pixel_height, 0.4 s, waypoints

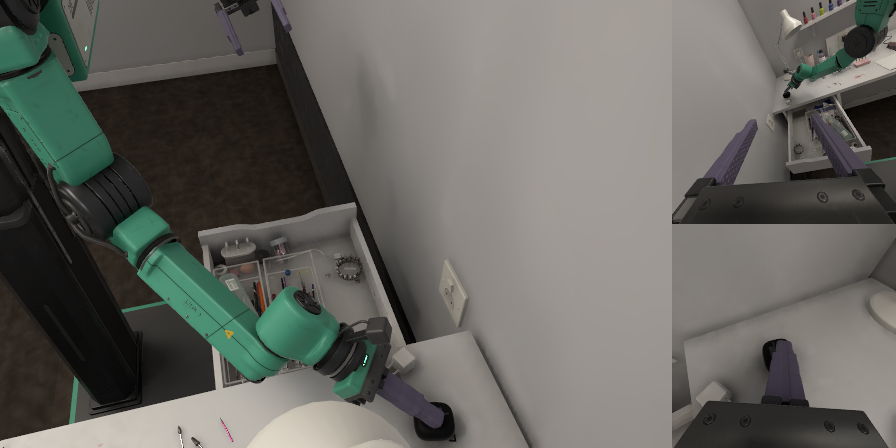R 114 670 299, 78 56 -29, -34 0 -94, 0. L -135 412 854, 37 29 -88, -91 32 -27, 80. Camera 820, -1 72 70, 100 2 0

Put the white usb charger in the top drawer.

R426396170501464504500 L261035408500500500500
